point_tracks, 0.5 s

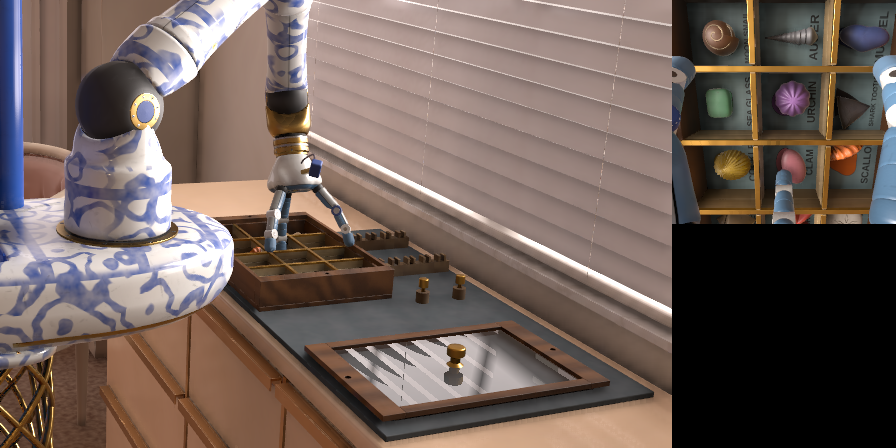R -60 33 1852, 9 99 -6, -99 10 7, 142, tips 0 -82 146, 71 41 147, -71 41 147. Base. Camera 614, 7 -96 -27
0: (292.5, 171.6, 1.859)
1: (346.9, 237.8, 1.846)
2: (251.3, 247.0, 1.858)
3: (0.000, -0.082, 0.146)
4: (0.071, 0.041, 0.147)
5: (-0.071, 0.041, 0.147)
base: (0.000, 0.000, 0.000)

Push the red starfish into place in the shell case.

0: (293.8, 150.4, 1.850)
1: (348.5, 216.7, 1.837)
2: (252.4, 226.2, 1.848)
4: (0.071, 0.041, 0.146)
